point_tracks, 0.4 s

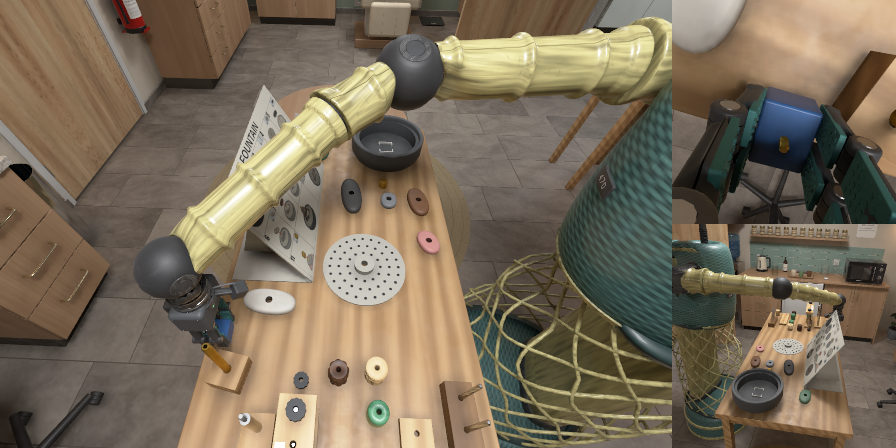R -235 206 611, -1 63 78, 0 78 -63, 37. Base. Camera 1458, 1 -63 -78
0: (195.6, 300.6, 0.518)
1: (219.5, 313.2, 0.629)
2: (212.5, 341.9, 0.593)
base: (0.000, 0.000, 0.000)

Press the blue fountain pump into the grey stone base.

0: (218.9, 256.3, 0.467)
1: (239.6, 287.6, 0.566)
2: (235.7, 297.6, 0.553)
